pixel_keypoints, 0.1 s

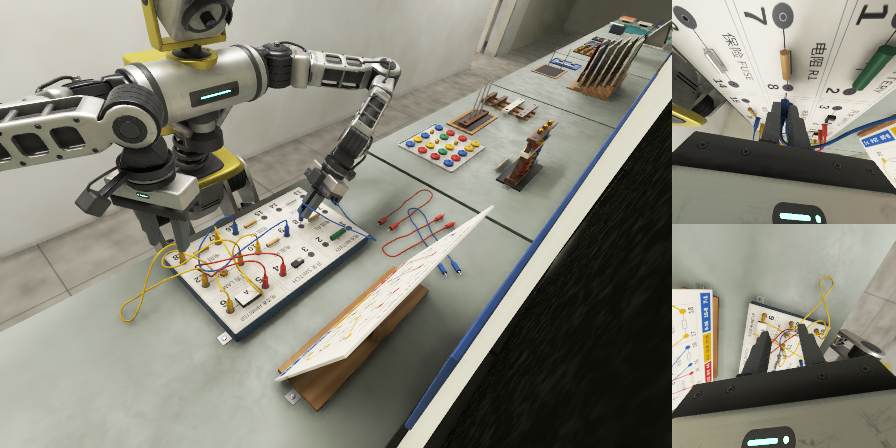R -265 25 565, -11 74 67, -97 -22 8, 38. L -80 -32 900, -57 77 28, 53 61 -58, 11. Base. Camera 1470, 11 -74 -67

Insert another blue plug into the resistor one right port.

R316429500 L495423501470483505466477498 B500500500
